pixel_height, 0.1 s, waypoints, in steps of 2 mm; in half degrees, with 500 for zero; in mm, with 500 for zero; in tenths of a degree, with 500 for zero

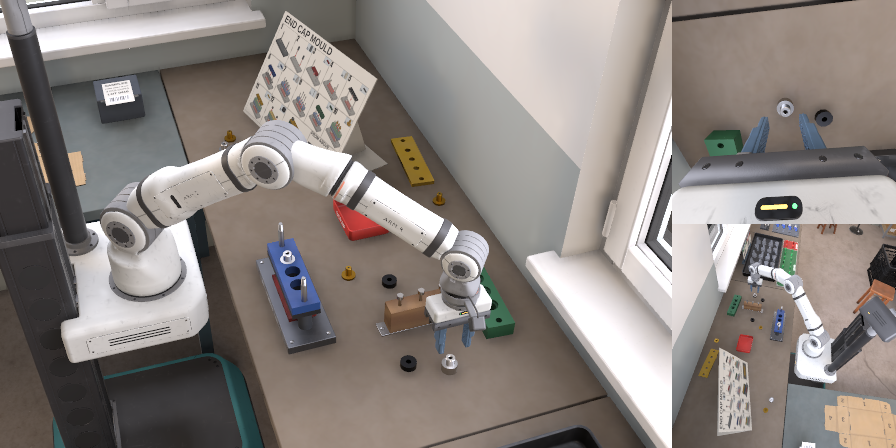R 217 1199 1063, 0 100 1, -95 0 -30, 43. Base. Camera 2015, 0 65 76, 100 0 0

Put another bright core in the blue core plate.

R450353392500500501500 B500500500
